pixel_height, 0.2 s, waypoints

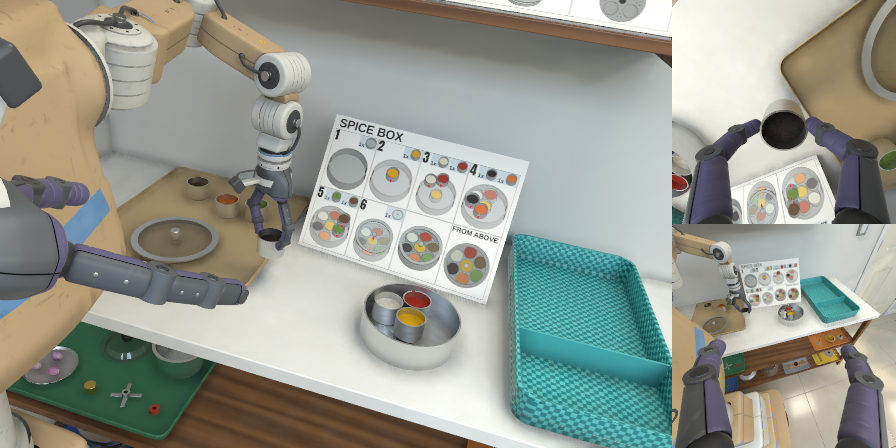R -104 203 306, 44 47 76, 84 8 -54, 126, tips 0 -74 146, 0 74 147. L -62 550 888, 0 100 0, -67 0 74, 48, tips 0 32 146, 0 -32 146. Base. Camera 659, 6 50 87, 99 -12 0

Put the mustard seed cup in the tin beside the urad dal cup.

R141238457500500500500 L292245109500513500485t500490498i500514497 B500500500
